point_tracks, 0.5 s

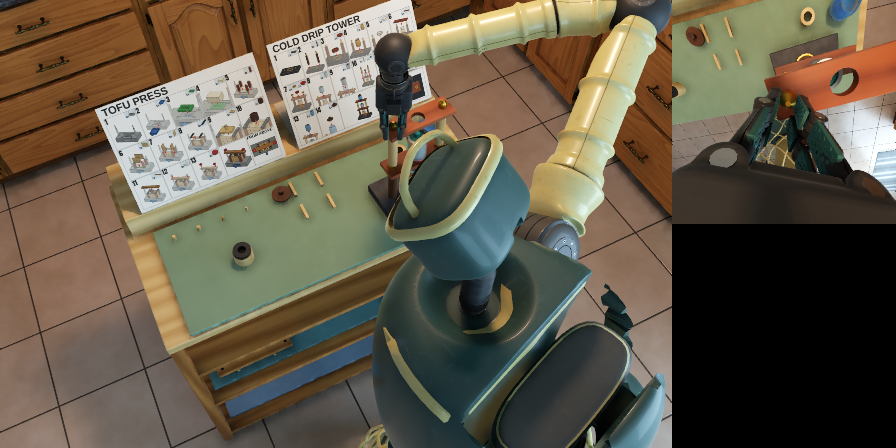R 135 -228 1686, 5 55 83, 100 2 -8, 20. Base. Camera 1627, -6 -55 -83
0: (392.9, 90.4, 1.587)
1: (383.7, 126.2, 1.688)
2: (400.6, 126.4, 1.685)
base: (0.000, 0.000, 0.000)

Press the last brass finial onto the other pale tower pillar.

0: (392.9, 91.9, 1.590)
1: (380.9, 127.5, 1.692)
2: (403.3, 127.8, 1.688)
